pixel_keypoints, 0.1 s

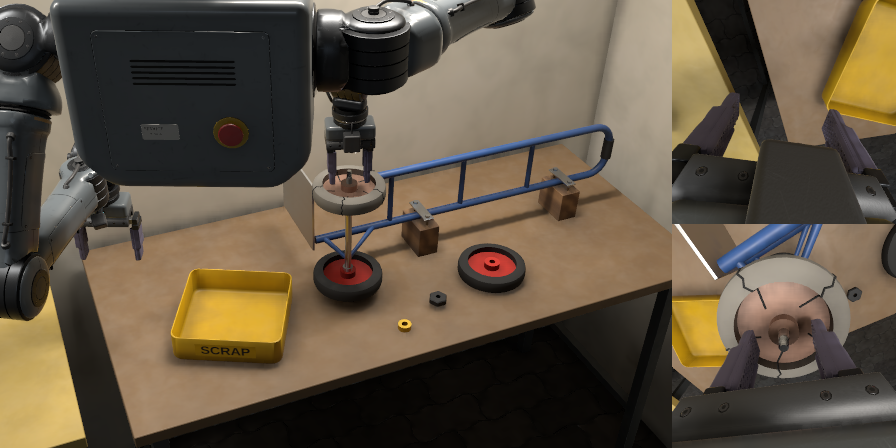R 27 -97 1764, 0 82 58, 100 -5 7, 58. L -429 52 1691, 0 81 58, 100 1 -1, 94. Base. Camera 1242, 0 -81 -58

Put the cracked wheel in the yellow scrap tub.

R513357505493436505532434505 L267461500306539500247538500 B500500500
